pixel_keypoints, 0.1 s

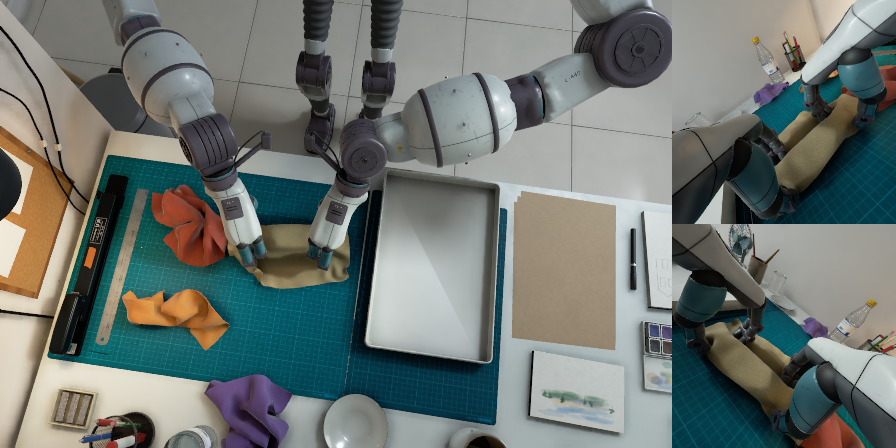R -171 25 1051, 4 30 95, 21 93 -31, 41, tips 23 30 153, 30 93 155, 6 90 155. L -22 31 1049, -5 30 95, 31 -90 30, 46, tips 23 -24 153, 30 -92 154, 6 -90 154. Base. Camera 1038, 1 -29 -96

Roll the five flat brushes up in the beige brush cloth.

R406491503416502500420533505t499503500i500494499m500499500 L491495502493504500486538504t499498499i500505499m500500500 B500500500
